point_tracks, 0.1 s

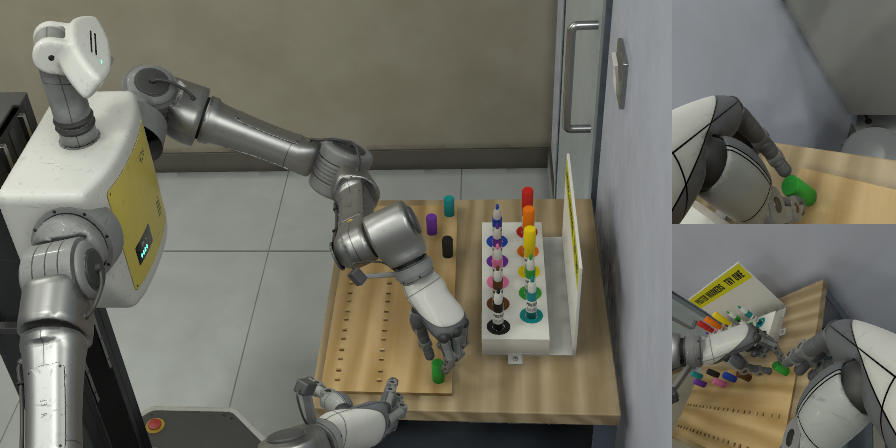R 23 233 1452, -14 -33 93, 97 16 20, 104, tips 9 -10 133, 25 112 135, 6 113 135, -11 113 131. L 166 222 1638, 10 77 63, -62 -45 65, 11, tips 15 -31 134, 16 -70 136, 7 -47 80, -10 -43 71. Base. Camera 1269, -10 -77 -63
0: (365.2, 426.1, 1.340)
1: (309.5, 378.3, 1.440)
2: (391.5, 388.7, 1.465)
3: (0.009, -0.010, 0.133)
4: (0.025, 0.112, 0.135)
5: (0.006, 0.113, 0.135)
6: (-0.011, 0.113, 0.131)
10: (433.8, 305.9, 1.562)
11: (429.9, 353.6, 1.648)
12: (442.9, 363.7, 1.628)
13: (0.015, -0.031, 0.134)
14: (0.016, -0.070, 0.136)
15: (0.007, -0.047, 0.080)
16: (-0.010, -0.043, 0.071)
base: (0.000, 0.000, 0.000)

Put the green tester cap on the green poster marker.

0: (365.3, 426.0, 1.340)
1: (309.7, 378.2, 1.440)
2: (391.6, 388.6, 1.465)
5: (0.007, 0.113, 0.135)
10: (434.3, 309.4, 1.568)
11: (431.8, 357.8, 1.651)
12: (442.1, 365.9, 1.635)
13: (0.016, -0.035, 0.134)
14: (0.017, -0.064, 0.136)
15: (0.007, -0.047, 0.079)
